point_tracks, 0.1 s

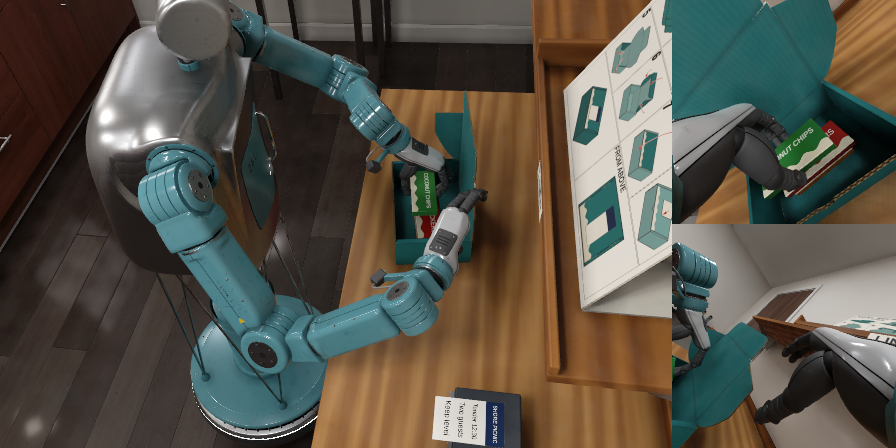R 227 -2 1127, 52 -13 85, 25 -92 -30, 86, tips 15 -4 125, 21 97 125, 4 98 125. L 191 -73 1389, 9 64 76, -100 3 9, 49, tips 15 -11 124, 21 -75 125, 5 -75 125. Base. Camera 1977, -10 -65 -76
0: (439.4, 231.8, 1.026)
1: (456.4, 249.6, 1.143)
2: (475.3, 193.2, 1.111)
3: (0.015, -0.004, 0.125)
4: (0.021, 0.097, 0.125)
5: (0.004, 0.098, 0.125)
10: (425.4, 148.1, 1.298)
11: (408.1, 189.7, 1.392)
12: (440.6, 188.5, 1.386)
13: (0.015, -0.011, 0.124)
14: (0.021, -0.075, 0.125)
15: (0.005, -0.075, 0.125)
base: (0.000, 0.000, 0.000)

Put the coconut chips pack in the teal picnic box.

0: (439.3, 231.7, 1.026)
1: (456.4, 249.5, 1.143)
2: (475.3, 193.0, 1.111)
10: (428.1, 162.2, 1.316)
11: (414.6, 202.5, 1.410)
12: (439.7, 201.5, 1.405)
13: (0.016, -0.022, 0.124)
14: (0.021, -0.068, 0.124)
15: (0.005, -0.070, 0.124)
